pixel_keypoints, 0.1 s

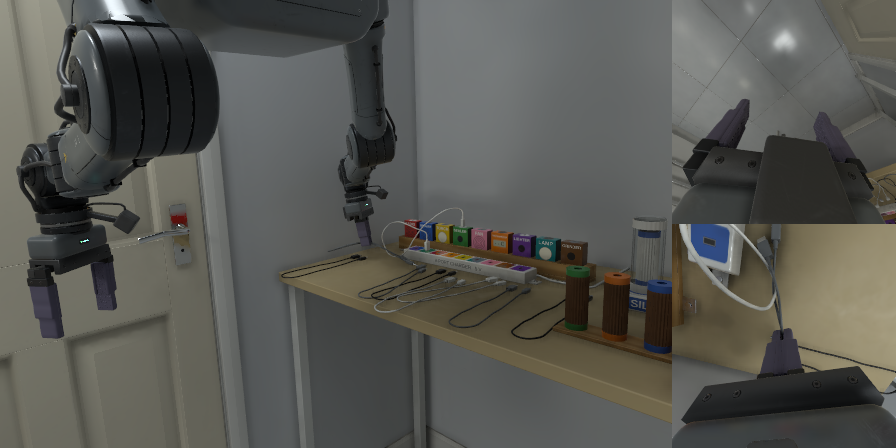R 89 52 1435, 21 97 11, -42 19 -89, 3. L -365 129 694, 6 98 18, 24 -19 95, 94. Base. Camera 375, -6 -98 -18

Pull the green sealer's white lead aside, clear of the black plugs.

R515460488524518487524520492 L233511500 B500500500
